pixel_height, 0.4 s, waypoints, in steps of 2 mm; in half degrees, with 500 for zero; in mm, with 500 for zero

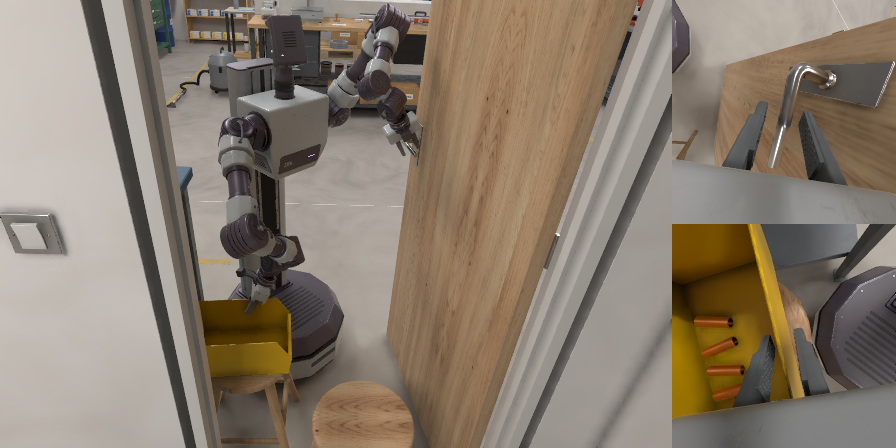R -255 1075 1143, -43 90 -4, -10 -1 99, 26. L 276 605 1448, 40 82 40, 85 -50 17, 41. Camera 1614, 2 53 85, 100 -4 0

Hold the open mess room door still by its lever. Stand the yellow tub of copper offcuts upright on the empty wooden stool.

R247307274500500501503 L409148507500500500503
